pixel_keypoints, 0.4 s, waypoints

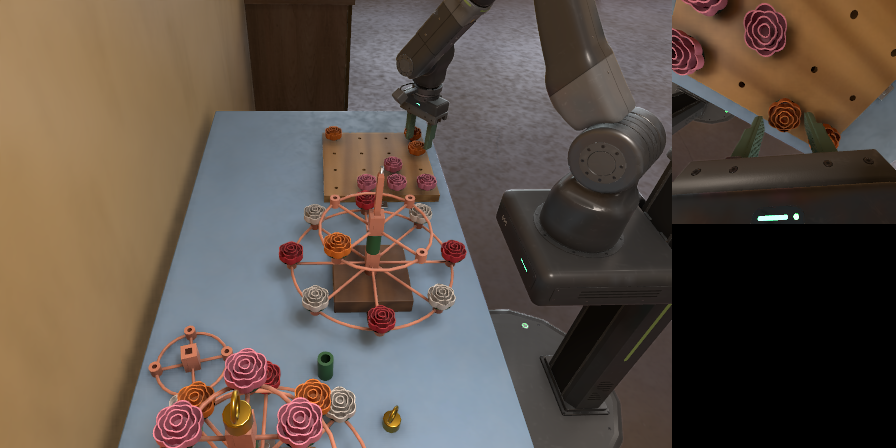R 210 -215 1214, -2 74 68, -65 -52 55, 51. Base. Camera 727, 2 -73 -68

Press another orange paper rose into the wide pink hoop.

R586319512589391513571374510 B500500500
